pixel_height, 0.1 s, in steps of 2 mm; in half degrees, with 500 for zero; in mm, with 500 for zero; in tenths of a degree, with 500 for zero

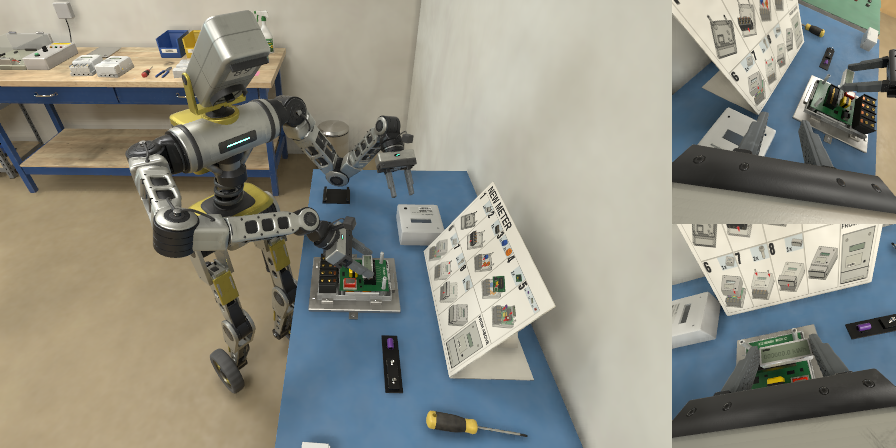R 78 737 737, 76 65 -2, -3 0 -100, 69. L 193 674 967, 18 65 -74, -97 0 -24, 44. Base. Camera 1737, 0 64 77, 100 0 0

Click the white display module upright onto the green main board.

R369258494500499500490 L401191531 B500500500
